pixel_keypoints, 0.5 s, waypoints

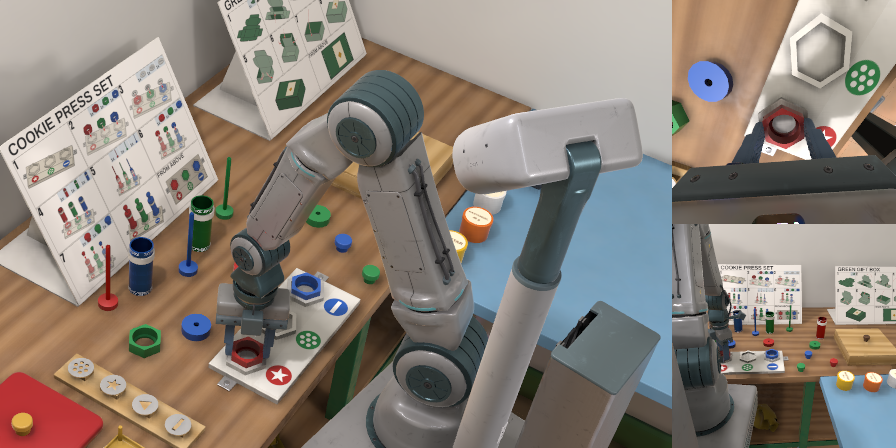R -142 199 1783, -13 74 66, 99 9 10, 49. Base. Camera 1367, 13 -75 -65

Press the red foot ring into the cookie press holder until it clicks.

R417612504393686504428691503 B500500500
